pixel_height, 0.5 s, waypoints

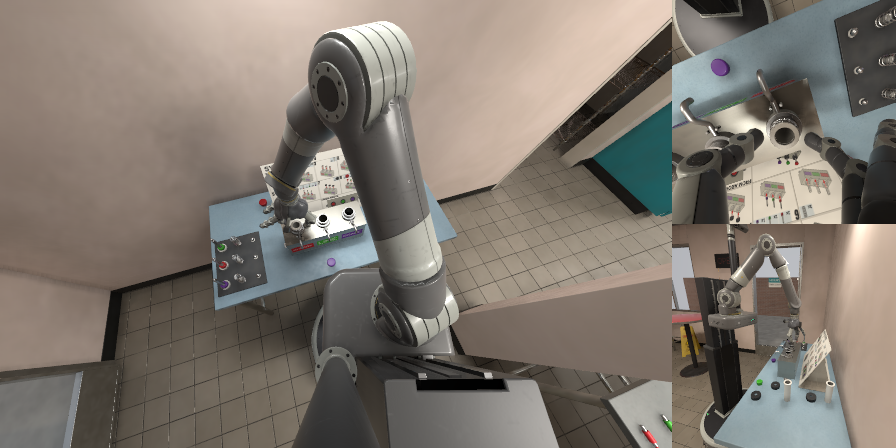R -155 774 395, -4 100 1, -99 -4 11, 54, tips 0 -39 175, 30 121 161, 0 38 178, -30 123 158. Base. Head 0 63. Camera 944, 0 89 45, 100 0 0

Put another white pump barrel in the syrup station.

R310213201500505500502t500500500i500504496m500501500r500501499 B500500500
